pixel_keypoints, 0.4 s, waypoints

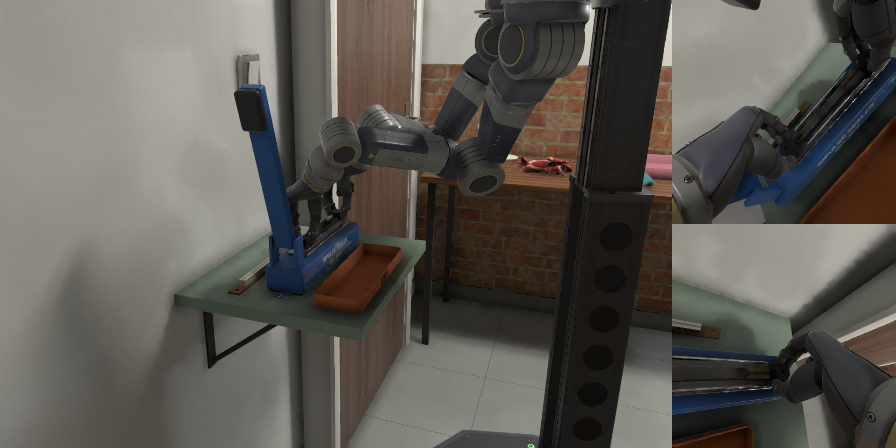R 4 -30 1328, 1 95 32, -65 -24 73, 24, tips 15 28 124, 24 66 126, 6 67 126, -10 40 66, -22 39 60. L -68 25 1157, 1 95 32, 77 20 -61, 23, tips 15 -28 125, 24 -66 126, 6 -66 125, -10 -40 66, -21 -39 59. Base. Camera 477, -1 -95 -31

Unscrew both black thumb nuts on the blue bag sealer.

R500403501504480507497478494t505541479i497476490m499478489r500500497l501500497 L464431500470520505462516494t507454474i497526489m499523488r500500497l501500497 B500500500
